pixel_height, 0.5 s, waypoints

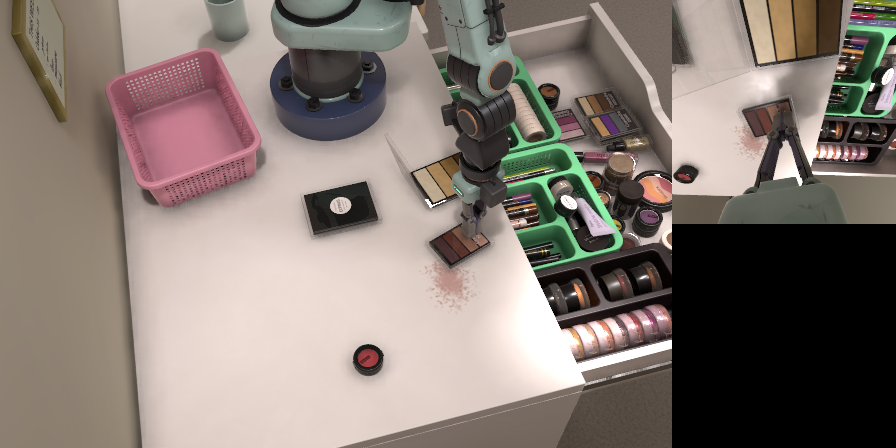R 111 771 549, 0 100 0, 85 0 53, 0. Camera 799, -6 81 59, 100 8 0

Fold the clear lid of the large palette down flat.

R460190090503504500515
